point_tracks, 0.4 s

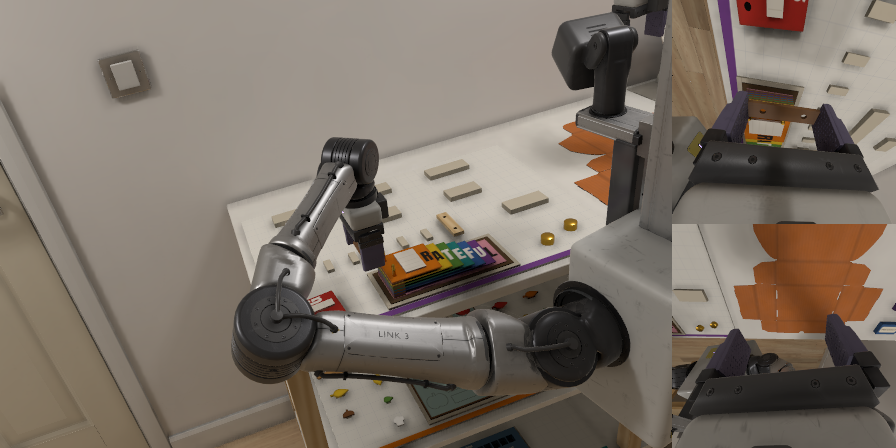R 604 -377 1179, 16 83 53, 86 -38 33, 94. L 50 43 1029, 16 83 53, -29 -47 83, 79. Base. Camera 684, -16 -83 -53
0: (642.5, -27.7, 1.115)
1: (615.7, 43.4, 1.160)
2: (655.0, 27.8, 1.198)
10: (353.9, 188.3, 0.966)
11: (354.4, 233.5, 1.071)
12: (373.3, 262.4, 0.988)
base: (0.000, 0.000, 0.000)

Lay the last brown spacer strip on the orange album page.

0: (642.4, -27.7, 1.116)
1: (615.6, 43.5, 1.160)
2: (654.9, 27.8, 1.198)
10: (375.2, 187.1, 0.955)
11: (375.1, 234.3, 1.056)
12: (393.7, 260.4, 0.981)
